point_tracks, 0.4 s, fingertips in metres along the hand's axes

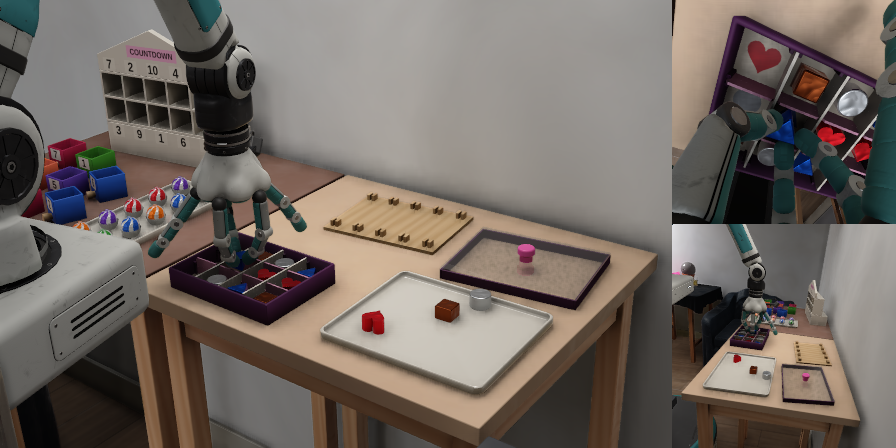R -135 37 1292, 4 91 41, 36 37 -85, 16, tips 0 -15 146, 102 -33 138, 10 14 147, -10 13 147, -106 -35 136. Camera 613, -4 -91 -42
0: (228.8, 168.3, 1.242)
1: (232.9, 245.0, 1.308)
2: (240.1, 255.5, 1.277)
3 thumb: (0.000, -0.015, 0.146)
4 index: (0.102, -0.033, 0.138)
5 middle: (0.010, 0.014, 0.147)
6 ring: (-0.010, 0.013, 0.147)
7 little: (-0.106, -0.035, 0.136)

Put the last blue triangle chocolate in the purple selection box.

0: (229.9, 168.2, 1.242)
1: (234.1, 245.2, 1.307)
2: (240.9, 255.2, 1.277)
6 ring: (-0.009, 0.013, 0.147)
7 little: (-0.107, -0.035, 0.135)
